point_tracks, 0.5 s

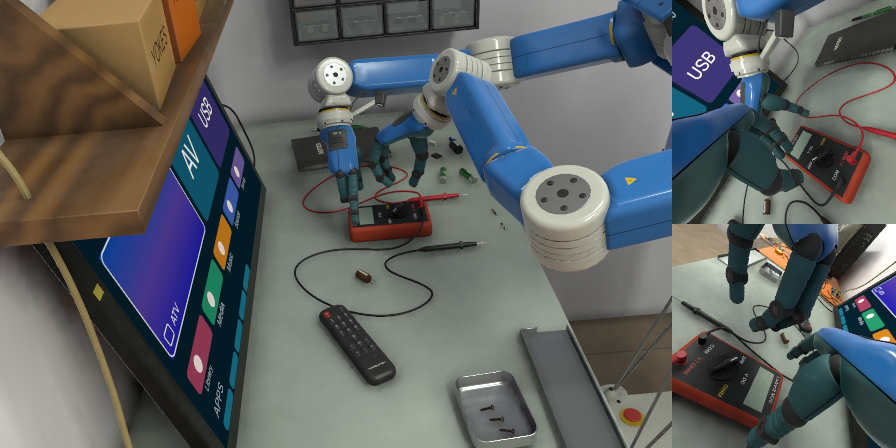R 38 -42 1220, 23 82 52, -10 55 -83, 72, tips 15 -12 123, 15 106 124, 6 43 74. L 114 -80 1162, 9 84 54, 92 14 -37, 26, tips 15 -26 124, 21 -67 125, 4 -67 125. Base. Camera 689, -9 -84 -54
0: (340.9, 141.5, 1.158)
1: (357.7, 187.4, 1.258)
2: (354.0, 213.6, 1.182)
3: (0.015, -0.012, 0.123)
4: (0.015, 0.106, 0.124)
5: (0.006, 0.043, 0.074)
10: (397.9, 112.8, 1.098)
11: (413.3, 178.6, 1.154)
12: (388.0, 175.5, 1.171)
13: (0.015, -0.026, 0.124)
14: (0.021, -0.067, 0.125)
15: (0.004, -0.067, 0.125)
base: (0.000, 0.000, 0.000)

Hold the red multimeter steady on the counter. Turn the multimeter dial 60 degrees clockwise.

0: (339.8, 144.4, 1.160)
1: (354.2, 189.6, 1.262)
2: (357.0, 215.4, 1.184)
4: (0.015, 0.106, 0.123)
5: (0.007, 0.043, 0.074)
10: (392.9, 130.0, 1.147)
11: (407.3, 192.8, 1.202)
12: (384.0, 188.6, 1.222)
